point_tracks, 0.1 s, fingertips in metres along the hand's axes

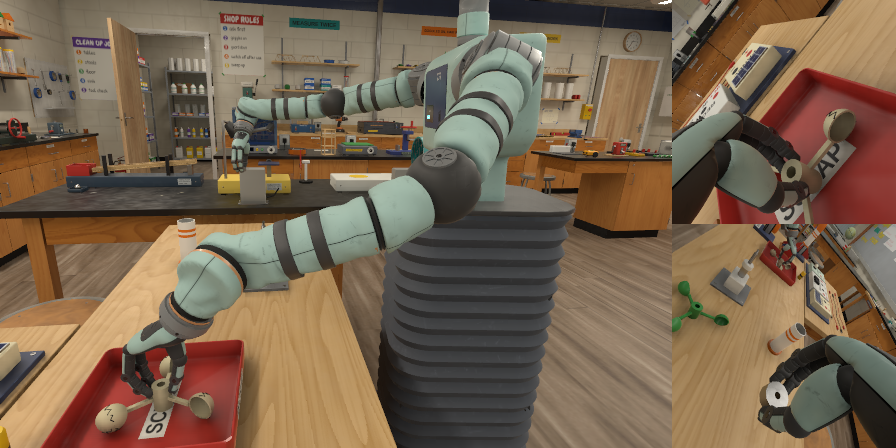R -301 -178 1234, -3 96 29, -20 27 -94, 20, tips 13 22 104, 20 55 105, 5 54 105. L -239 219 524, -1 95 31, 100 0 3, 16, tips 13 -23 104, 20 -52 106, 5 -51 105. Base. Camera 402, 2 -96 -28
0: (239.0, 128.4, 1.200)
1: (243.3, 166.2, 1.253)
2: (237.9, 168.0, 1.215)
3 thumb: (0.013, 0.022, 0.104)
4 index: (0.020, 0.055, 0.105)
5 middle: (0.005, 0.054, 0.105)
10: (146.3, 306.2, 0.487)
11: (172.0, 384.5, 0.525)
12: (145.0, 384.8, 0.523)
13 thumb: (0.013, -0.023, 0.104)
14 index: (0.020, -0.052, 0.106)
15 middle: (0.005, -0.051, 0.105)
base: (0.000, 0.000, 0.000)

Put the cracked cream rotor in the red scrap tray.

0: (239.0, 128.4, 1.200)
1: (242.2, 166.5, 1.245)
2: (238.9, 167.6, 1.222)
3 thumb: (0.013, 0.029, 0.102)
4 index: (0.019, 0.051, 0.104)
5 middle: (0.005, 0.050, 0.104)
10: (146.3, 306.7, 0.487)
11: (166.6, 385.1, 0.524)
12: (150.5, 385.2, 0.524)
13 thumb: (0.014, -0.029, 0.103)
14 index: (0.019, -0.048, 0.105)
15 middle: (0.005, -0.049, 0.104)
